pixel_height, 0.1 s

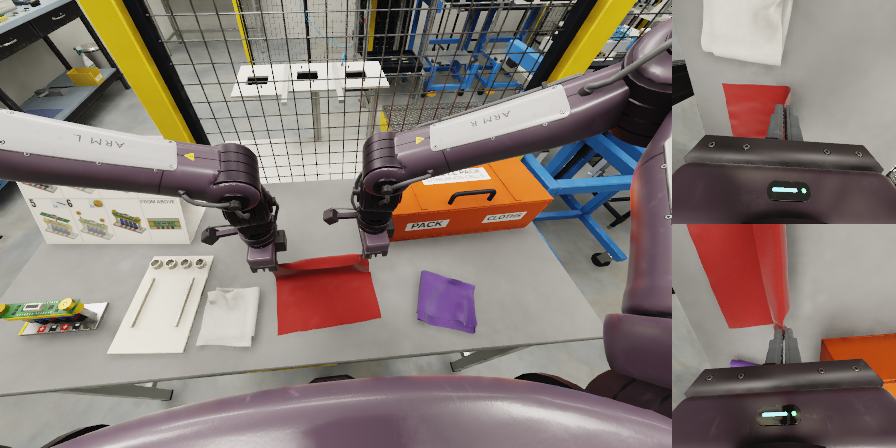R 76 526 310, 0 100 0, -12 0 99, 3. L -147 523 276, 0 100 0, -12 0 99, 3. Base. Head -6 53. Camera 627, 0 80 60, 100 0 0

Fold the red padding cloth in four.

R367257088500499500503 L273272094500498500502 B500500500
